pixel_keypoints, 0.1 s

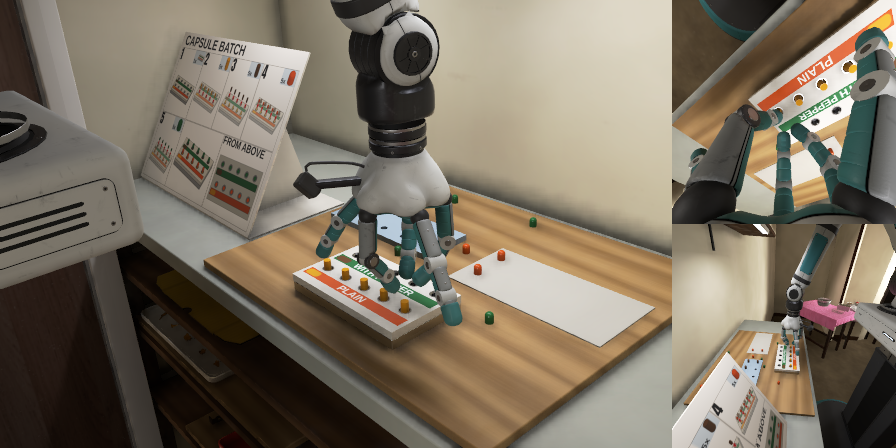R 76 57 761, 8 91 41, 79 -31 53, 18, tips 0 -17 147, 104 -34 136, 10 13 147, -10 14 147, -108 -35 134. Base. Camera 451, -8 -91 -41

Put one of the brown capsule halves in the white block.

R568400554559553549584535551t500500500i508498494m500500500r500500500l496499496 B500500500
